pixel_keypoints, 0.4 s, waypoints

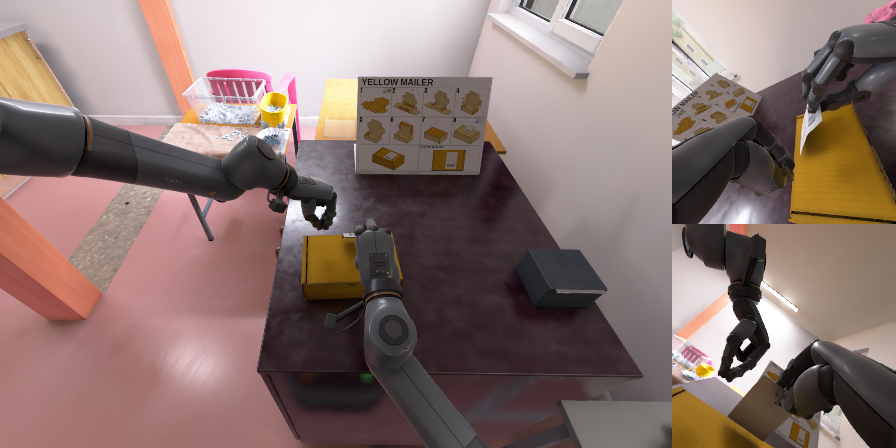R 54 28 615, -4 -22 97, -2 -97 -22, 0, tips 17 43 123, 24 55 124, 6 54 124, -13 42 57. L -32 -1 674, 7 72 69, -87 39 -31, 0, tips 17 -42 123, 24 -53 125, 6 -50 124, -13 -41 61. Base. Head 0 46. Camera 1476, 0 -70 -72

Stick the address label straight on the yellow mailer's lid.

R535554504526532503526518503t502516494i499489495m500492496r500499501 L478433500t501496499i500501499m500500499r500500500 B500500500
